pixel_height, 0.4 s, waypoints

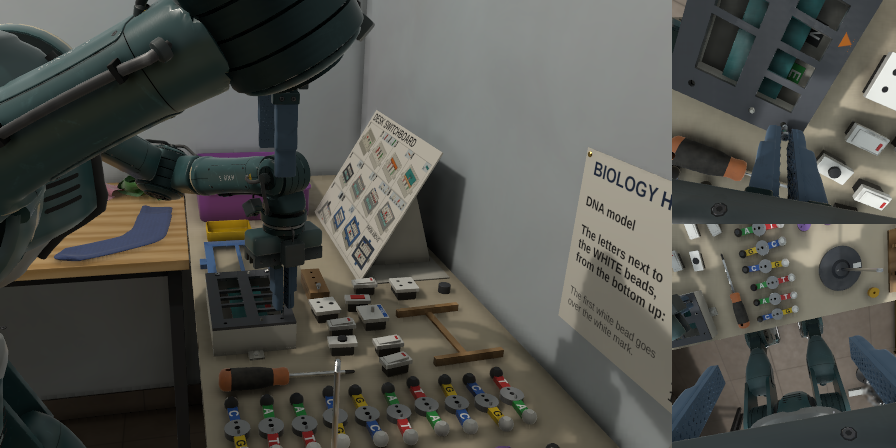R -58 173 681, 0 100 0, 24 0 -97, 110. L -66 478 919, 0 100 0, 89 0 46, 8. Base. Camera 562, 1 35 94, 100 -4 0

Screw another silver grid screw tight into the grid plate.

L282302079499500500493 B500500500
